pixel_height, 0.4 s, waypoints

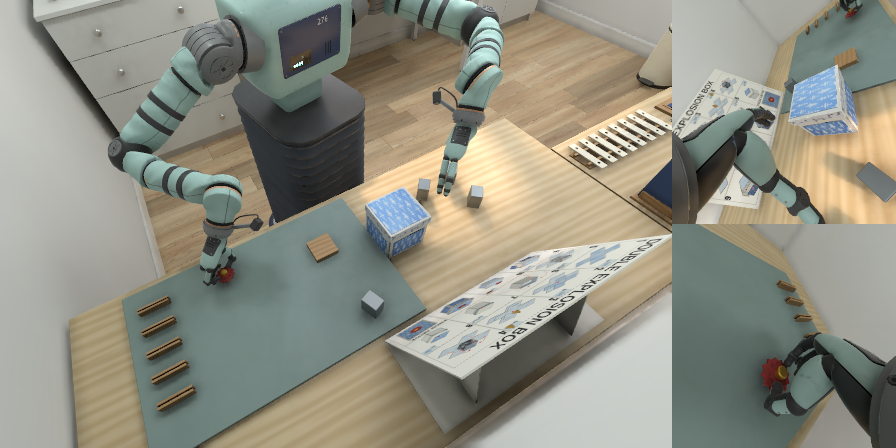R -314 714 396, 0 100 0, -52 0 -85, 16, tips 14 20 91, 15 58 91, 5 38 54. L 217 587 569, 0 100 0, 36 0 93, 81, tips 13 30 90, 18 -108 91, 3 -108 93. Base. Camera 740, -5 80 60, 100 7 0

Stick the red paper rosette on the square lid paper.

R215259087500500500496t500502499i500497499m500499501 L446172154500500500499t500500500i500500501m500500500 B500500500
